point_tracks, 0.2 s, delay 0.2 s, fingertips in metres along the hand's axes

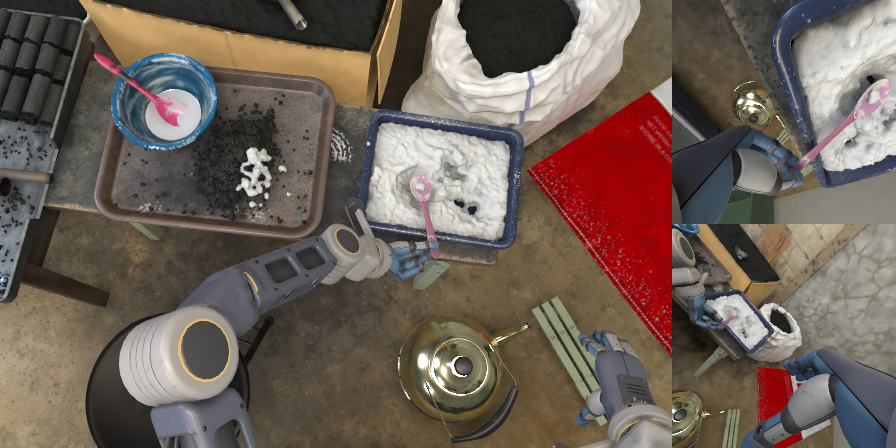R 315 195 730, -1 26 97, 19 -95 25, 81, tips 13 -10 103, 18 89 104, 3 90 105, -11 90 102. L 168 43 1023, 95 -26 19, 3 -52 -85, 2, tips 12 -30 105, 19 -45 105, 6 -44 106, -9 -36 47. Camera 1553, 1 -26 -97
0: (633.3, 377.8, 0.614)
1: (581.9, 419.0, 0.717)
2: (588.0, 337.8, 0.742)
3 thumb: (0.013, -0.010, 0.103)
4 index: (0.018, 0.089, 0.104)
5 middle: (0.003, 0.090, 0.105)
6 ring: (-0.011, 0.090, 0.102)
10: (366.1, 265.9, 1.001)
11: (430.8, 244.4, 1.014)
12: (428.7, 250.4, 1.032)
13 thumb: (0.012, -0.030, 0.105)
14 index: (0.019, -0.045, 0.105)
15 middle: (0.006, -0.044, 0.106)
16 ring: (-0.009, -0.036, 0.047)

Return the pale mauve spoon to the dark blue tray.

0: (633.4, 377.9, 0.614)
1: (581.9, 419.0, 0.717)
2: (588.2, 337.9, 0.742)
10: (366.1, 265.9, 1.001)
11: (431.5, 242.4, 1.008)
12: (428.1, 252.3, 1.038)
13 thumb: (0.012, -0.026, 0.104)
14 index: (0.019, -0.054, 0.105)
15 middle: (0.005, -0.053, 0.105)
16 ring: (-0.009, -0.034, 0.053)
